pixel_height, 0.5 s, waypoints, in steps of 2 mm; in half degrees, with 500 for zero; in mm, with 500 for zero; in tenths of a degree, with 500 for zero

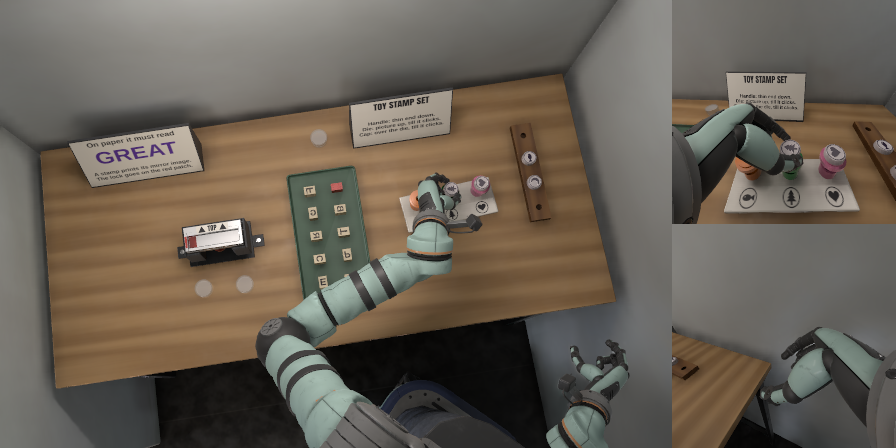R 421 1269 61, -12 71 70, 99 0 17, 32, tips 13 9 104, 12 70 106, 6 37 62. L 194 1326 362, 58 73 35, 55 -3 -84, 14, tips 13 -20 104, 13 -56 105, 6 -37 56. Base. Camera 2205, -2 98 22, 100 2 0

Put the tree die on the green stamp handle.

R592347468500500500501t500500500i500501500m500500500 L448188434498500498486t501495499i501505499m500500500 B500500500
